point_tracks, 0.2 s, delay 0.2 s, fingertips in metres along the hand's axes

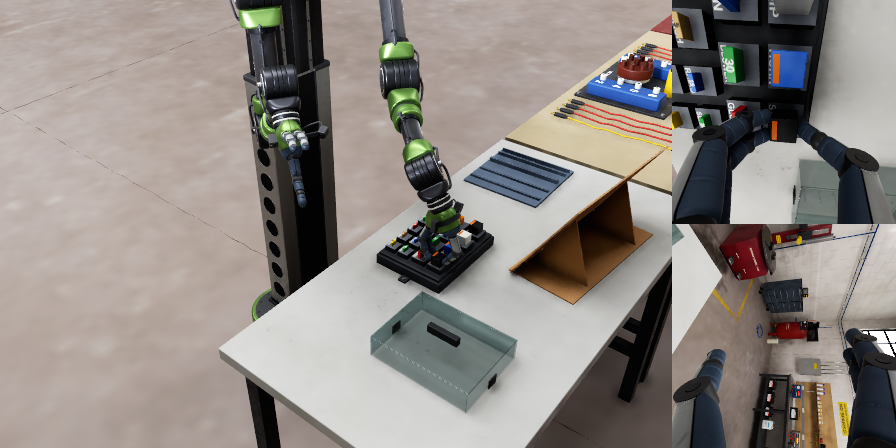R -72 -102 1360, 23 69 -68, 0 -70 -71, 126, tips 0 -75 146, 12 74 147, -12 74 147. L 258 82 1697, -1 79 61, 72 43 -54, 26, tips 0 22 144, 12 -21 146, -12 -20 146. Base. Camera 1966, -4 -81 -58
0: (288.7, 136.5, 1.442)
1: (300.7, 198.8, 1.412)
2: (297.9, 144.0, 1.308)
3 thumb: (0.000, -0.075, 0.146)
4 index: (0.012, 0.074, 0.147)
5 middle: (-0.012, 0.074, 0.147)
10: (442.4, 217.6, 1.624)
11: (444.8, 259.8, 1.684)
12: (430.1, 251.5, 1.709)
13 thumb: (0.000, 0.022, 0.144)
14 index: (0.012, -0.021, 0.146)
15 middle: (-0.012, -0.020, 0.146)
base: (0.000, 0.000, 0.000)

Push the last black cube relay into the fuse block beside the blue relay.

0: (288.5, 136.1, 1.442)
1: (300.5, 198.3, 1.412)
2: (297.8, 143.5, 1.308)
10: (442.5, 207.4, 1.612)
11: (448.1, 252.0, 1.666)
12: (427.6, 242.1, 1.698)
13 thumb: (0.000, 0.028, 0.145)
14 index: (0.012, -0.029, 0.146)
15 middle: (-0.012, -0.029, 0.146)
